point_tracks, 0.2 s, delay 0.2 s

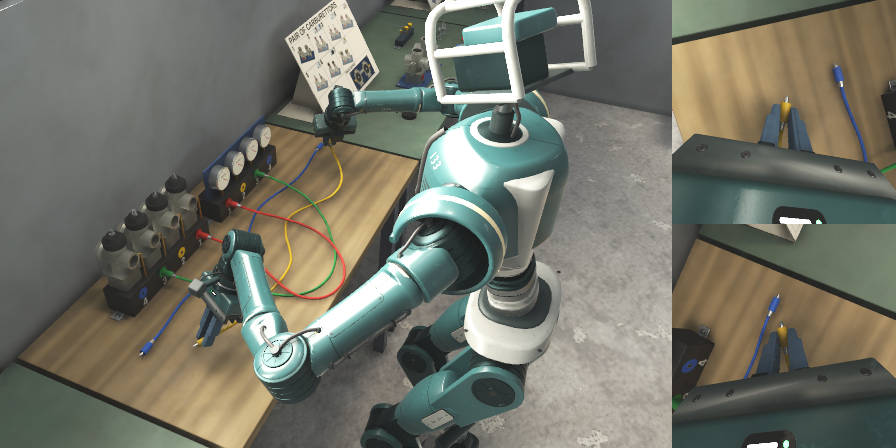R -18 -236 1786, -15 34 93, 97 -13 20, 12. L -257 223 1241, -40 86 32, -61 -51 61, 12. Base. Camera 1023, 1 -77 -64
0: (335.1, 118.9, 1.674)
1: (323.1, 140.3, 1.783)
2: (334.2, 139.2, 1.789)
10: (225.5, 285.6, 1.202)
11: (200.7, 330.9, 1.251)
12: (208.6, 341.1, 1.231)
base: (0.000, 0.000, 0.000)

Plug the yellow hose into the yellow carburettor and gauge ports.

0: (325.3, 125.7, 1.612)
1: (310.1, 149.4, 1.713)
2: (316.7, 147.7, 1.721)
10: (232.1, 259.8, 1.235)
11: (207.7, 299.4, 1.295)
12: (209.6, 306.5, 1.281)
